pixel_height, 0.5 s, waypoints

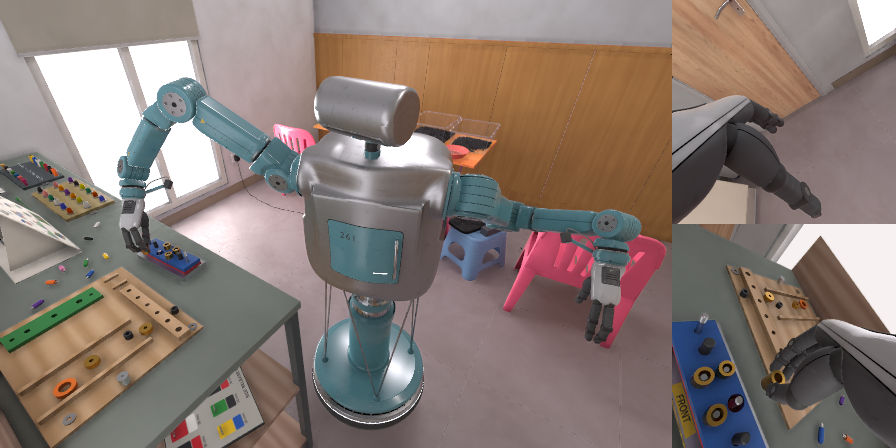R -569 582 769, -1 100 -2, 1 -2 -100, 13, tips 15 31 124, 25 58 126, 6 59 124. L 579 627 527, 0 100 0, 33 0 95, 96, tips 15 12 123, 21 -106 124, 4 -106 125. Base. Camera 676, -1 56 83, 100 1 0

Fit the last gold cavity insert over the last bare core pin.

R154240084499468500487t502513496i498492497m500495498 L585316050 B499500500
